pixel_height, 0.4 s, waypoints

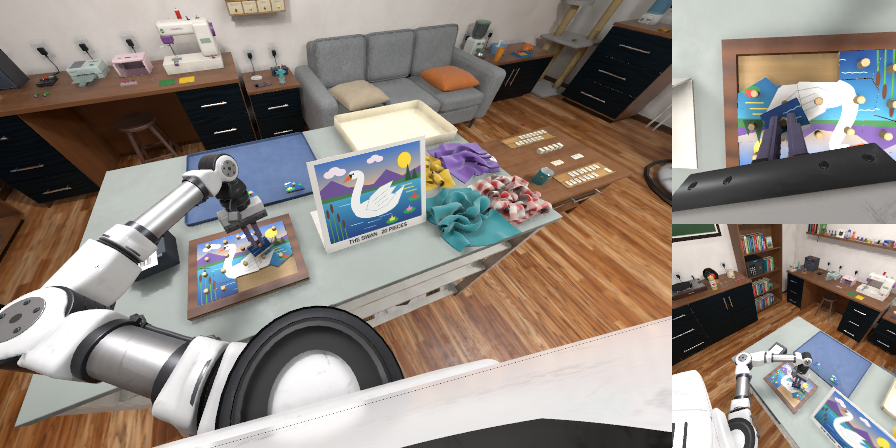R -226 545 347, 20 93 -30, -84 0 -55, 10. Base. Camera 614, 0 80 60, 100 0 0

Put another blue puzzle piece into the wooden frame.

R244268063500551500490 B500500500
